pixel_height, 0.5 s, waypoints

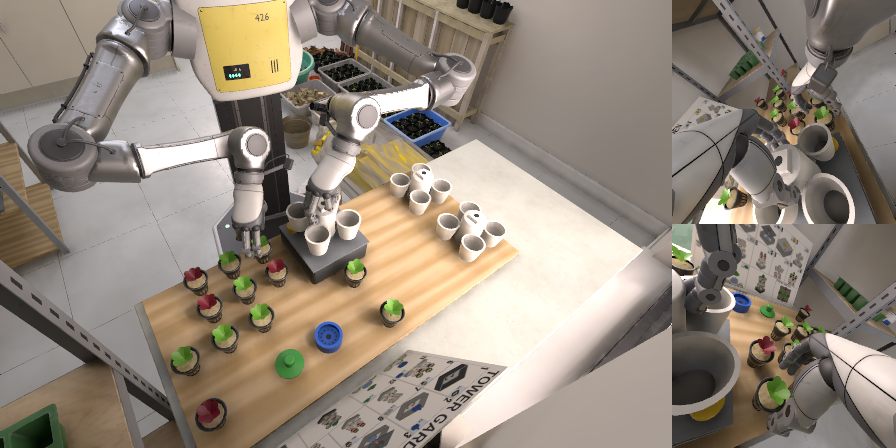R -170 698 539, 1 100 0, -9 0 -100, 68, tips 12 9 134, 26 93 136, 7 92 135, -11 43 71. L -12 620 577, 2 100 -1, 57 0 82, 57, tips 12 -13 134, 26 -86 136, 7 -87 136, -11 -47 60. Camera 795, 2 76 65, 100 -3 0

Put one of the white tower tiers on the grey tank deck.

R260248056500500500485t502507500i500491500m500491500r500500499 L322199202500500500511t499505500i500494500m500494500r500501503
